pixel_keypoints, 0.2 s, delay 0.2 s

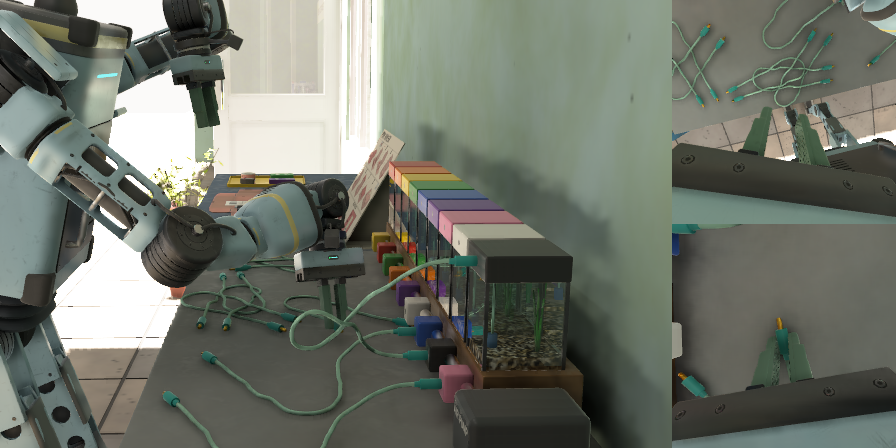R -1 165 1473, 11 98 -13, -94 6 -34, 12. L -243 -197 1652, 19 98 10, -39 17 -90, 30. Base. Camera 1294, 1 -98 -19

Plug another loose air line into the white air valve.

R493523495513624503506627500 L359251500 B500500500
